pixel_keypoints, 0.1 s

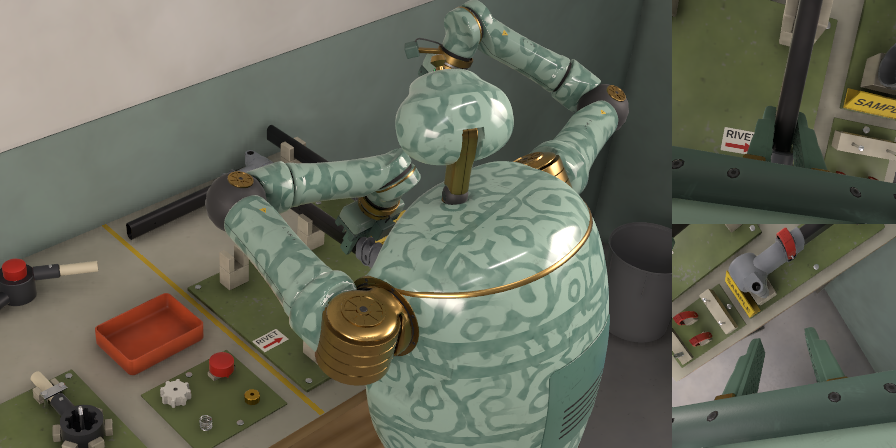R 168 -192 2097, -36 82 45, -36 -57 74, 45. L 30 35 1965, -30 56 77, 75 -37 55, 19. Base. Camera 1249, 5 -81 -59

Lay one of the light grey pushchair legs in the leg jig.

R612266500 L538474501520528498512534504 B500500500
